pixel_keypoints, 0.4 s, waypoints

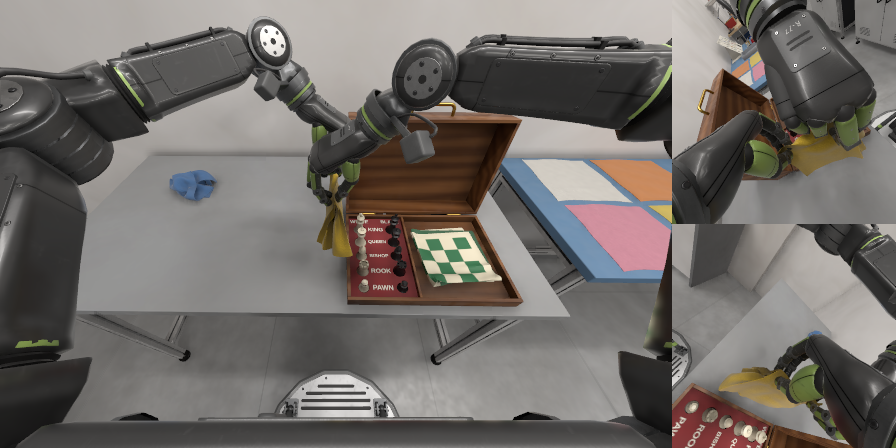R -4 -50 411, -1 58 82, -100 -1 0, 0, tips 15 41 123, 24 57 125, 6 56 124, -10 43 56, -22 42 51. L -5 -116 471, -1 72 69, -100 -1 0, 0, tips 17 -44 122, 24 -57 124, 6 -57 124, -10 -43 56, -22 -42 51. Base. Head 0 49. Camera 532, 0 -66 -75

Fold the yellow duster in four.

R497371499500458499492458499t503520491i498490496m499491496r500500500l501500500 L497324501t502483492i498510496m500508496r499500501l500500500 B500385500
